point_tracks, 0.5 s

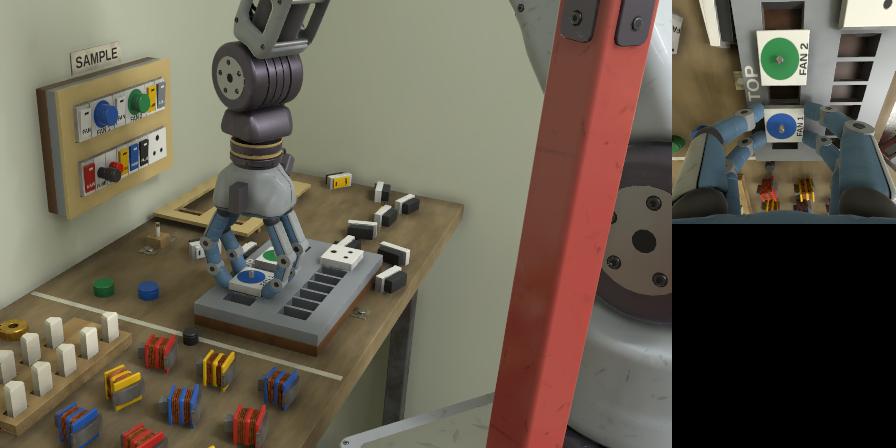R -102 64 939, -6 91 41, 93 20 -31, 40, tips 19 -28 146, 18 28 146, -18 28 146, -18 -28 146. Base. Camera 1265, 5 -91 -40
0: (254.5, 183.8, 0.891)
1: (231.0, 269.2, 0.948)
2: (274.8, 279.9, 0.930)
3: (0.019, -0.028, 0.146)
4: (0.018, 0.028, 0.146)
5: (-0.018, 0.028, 0.146)
6: (-0.018, -0.028, 0.146)
base: (0.000, 0.000, 0.000)

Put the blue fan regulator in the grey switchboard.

0: (254.7, 183.9, 0.890)
1: (226.1, 267.9, 0.950)
2: (279.8, 281.2, 0.928)
3: (0.019, -0.036, 0.146)
4: (0.018, 0.037, 0.146)
5: (-0.018, 0.037, 0.146)
6: (-0.018, -0.036, 0.146)
